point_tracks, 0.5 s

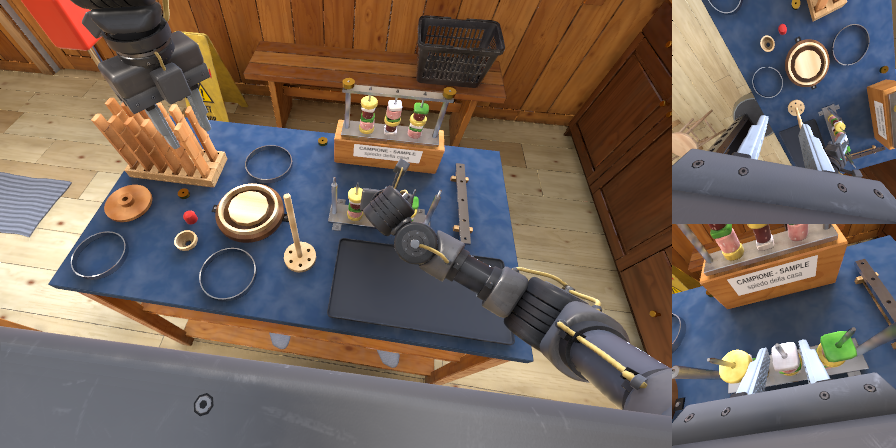R 123 -70 802, 11 -22 97, 99 13 -8, 41. L -227 -144 485, 0 53 85, 71 -59 37, 44. Base. Head 7 58. Camera 756, 0 -53 -85
0: (385.5, 202.9, 0.686)
1: (371.3, 194.0, 0.805)
2: (395.5, 196.9, 0.800)
10: (147.3, 51.8, 0.383)
11: (204.8, 119.4, 0.497)
12: (167.5, 139.7, 0.473)
base: (0.000, 0.000, 0.000)
head: (0.122, 1.012)

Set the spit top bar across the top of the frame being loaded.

0: (385.5, 209.8, 0.659)
1: (370.8, 199.6, 0.778)
2: (395.8, 202.7, 0.773)
10: (147.0, 51.8, 0.382)
11: (204.7, 119.4, 0.496)
12: (167.4, 139.8, 0.472)
head: (0.121, 1.012)
